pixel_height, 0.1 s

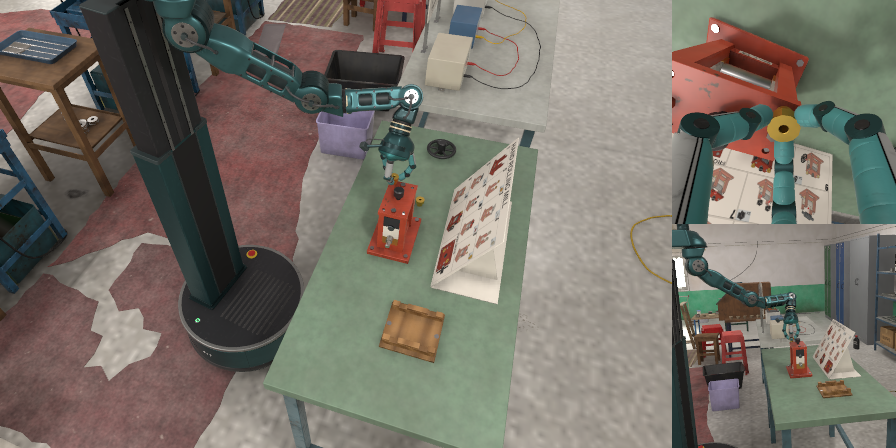R 147 1026 1089, 0 100 0, 46 0 89, 23, tips 0 -20 151, 17 10 151, -17 10 151. Base. Camera 1233, -2 75 66, 100 2 0

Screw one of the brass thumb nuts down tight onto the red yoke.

R393175208500516500499t500499500i500500501m499500500 B500500500
